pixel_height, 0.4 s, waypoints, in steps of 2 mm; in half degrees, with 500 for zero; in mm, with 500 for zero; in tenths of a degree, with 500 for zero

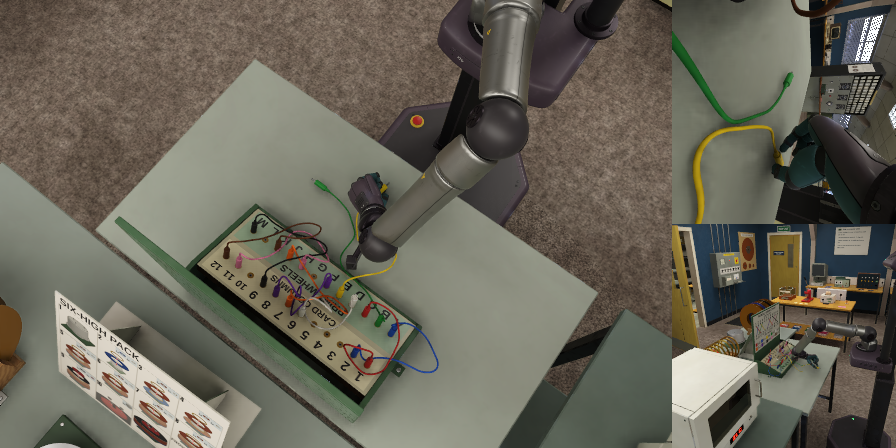R 89 1357 540, 49 72 49, -71 0 70, 10, tips 15 29 125, 15 64 125, 6 43 75, -10 40 66, -21 39 59. Base. Camera 2192, -1 95 32, 100 1 0

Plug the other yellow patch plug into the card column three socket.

R377191416500500500492t500507500i500497501m500500500r500500500l500500500
